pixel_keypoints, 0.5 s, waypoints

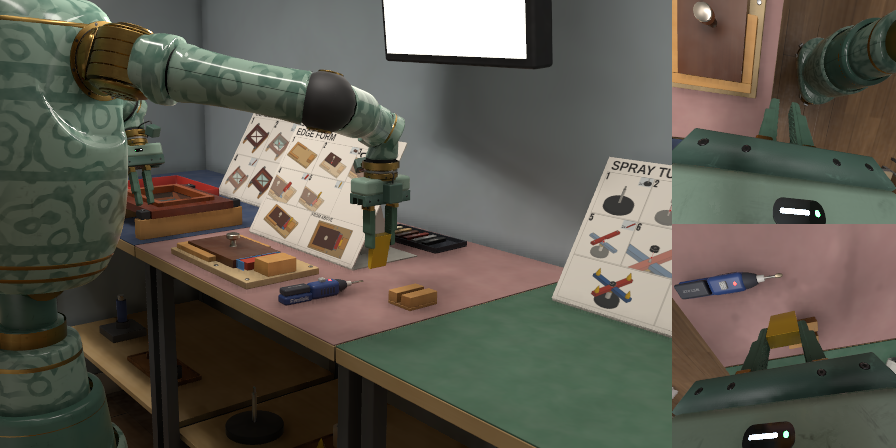R 83 30 1500, 0 98 21, 79 -13 60, 39. L -424 -55 1752, 21 97 -9, -83 13 -54, 15. Base. Camera 486, 1 -97 -23

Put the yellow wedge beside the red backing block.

R460405562451495563471491557 L299384500 B500500500
